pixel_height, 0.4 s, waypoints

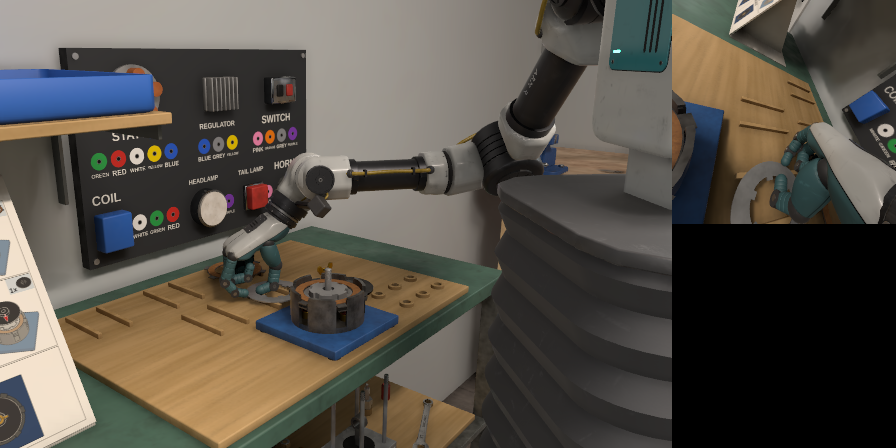R -139 390 926, -3 100 -1, -93 -3 -37, 6, tips 17 29 107, 19 56 109, 7 44 70, -10 40 62, -20 37 58. Base. Camera 405, 0 27 96, 100 -1 0

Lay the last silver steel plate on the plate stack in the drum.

R247282041500500500494t500502497i501494497m500500501r500500500l501500500 B500500500
